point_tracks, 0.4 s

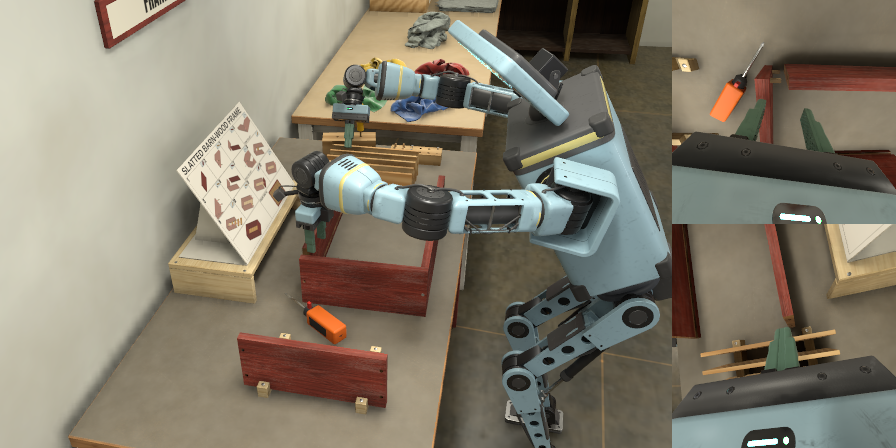R 38 -249 2074, -10 100 -1, -98 -9 20, 0. L -49 42 1664, 4 81 59, 40 -55 73, 50. Base. Camera 1117, -3 -84 -55
0: (350.9, 104.8, 2.075)
1: (350.3, 143.3, 2.072)
2: (344.0, 142.9, 2.076)
10: (312.6, 200.1, 1.593)
11: (321.1, 231.9, 1.690)
12: (309.4, 247.9, 1.638)
base: (0.000, 0.000, 0.000)

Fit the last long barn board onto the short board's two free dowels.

0: (350.9, 104.8, 2.075)
1: (350.4, 143.3, 2.072)
2: (344.1, 142.8, 2.076)
10: (311.3, 206.5, 1.571)
11: (317.3, 239.5, 1.666)
12: (310.2, 256.0, 1.609)
